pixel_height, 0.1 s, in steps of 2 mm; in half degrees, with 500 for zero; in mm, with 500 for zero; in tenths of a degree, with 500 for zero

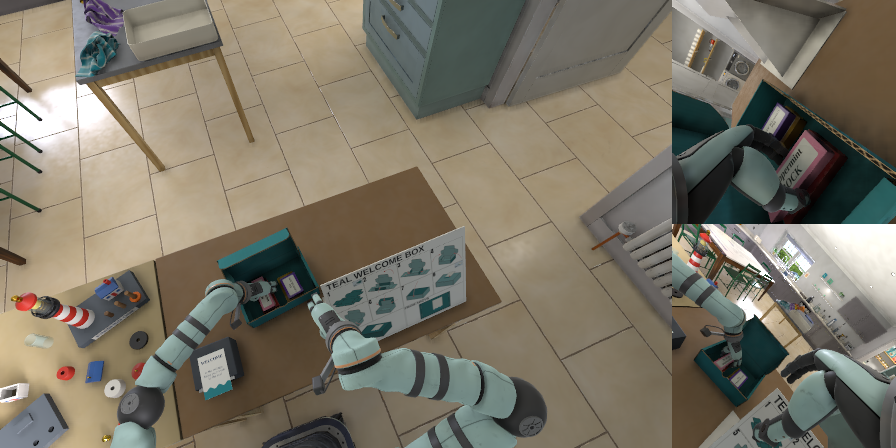R -55 746 147, -7 99 12, -50 -14 86, 63, tips 13 1 104, 17 77 105, 3 77 105. L -269 1056 294, -15 98 14, -88 -7 -47, 43, tips 13 -10 105, 18 -66 105, 3 -66 106. Base. Camera 1878, -3 89 45, 100 4 0

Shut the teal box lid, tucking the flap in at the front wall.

R322320566500500500501t500500500i500500500m500500500 L263293411500500500524t500512500i500487500m500486500 B500500500
